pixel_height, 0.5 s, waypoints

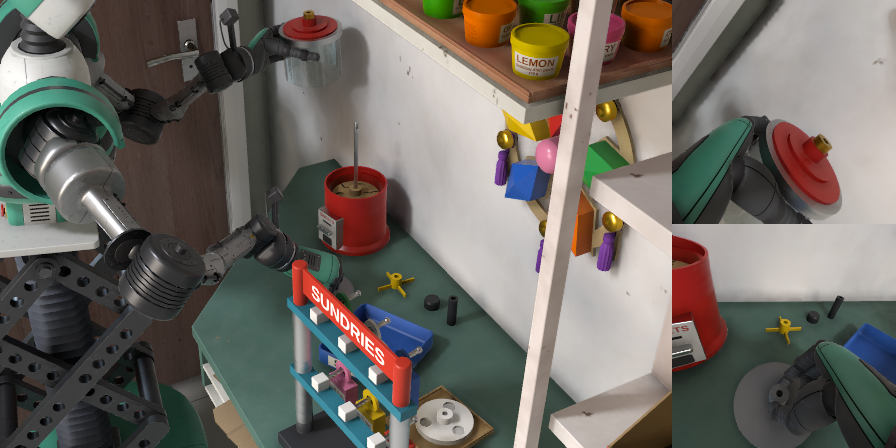R -26 1129 1425, 6 91 42, 99 -1 -13, 9, tips 15 30 124, 15 63 126, 6 45 63, -10 43 56, -22 42 50. L -55 791 1760, 98 11 19, 19 0 -98, 96, tips 14 14 122, 20 -111 120, 3 -110 125, -13 -109 121, -29 -104 103. Base. Camera 1147, 0 57 82, 100 0 0

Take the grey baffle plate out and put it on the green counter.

R322286014500500500510t500493500i499508500m500500501r500500501l501499501 L308042357500502499499t496475504i501507503m501516501r501508502l501503501 B500500500
